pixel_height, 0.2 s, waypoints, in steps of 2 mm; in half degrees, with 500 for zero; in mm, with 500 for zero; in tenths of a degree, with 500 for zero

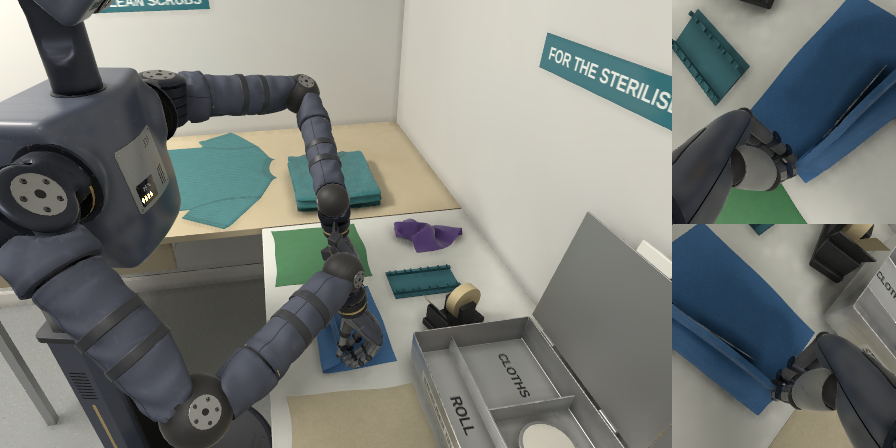R 10 718 604, -42 90 -13, 86 44 27, 0, tips 15 40 126, 21 51 126, 3 48 126, -12 47 122, -28 49 110. L -27 715 812, -53 85 -1, -85 -53 -3, 0, tips 14 -39 125, 21 -51 126, 4 -49 125, -13 -47 122, -27 -49 109. Base. Camera 1611, -1 56 83, 100 1 0

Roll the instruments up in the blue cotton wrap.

R347351445501500497500t501515495i499491497m501496499r500500500l500500500 L330282445500500493500t501487496i499508497m500503499r500500500l499499501 B500500500
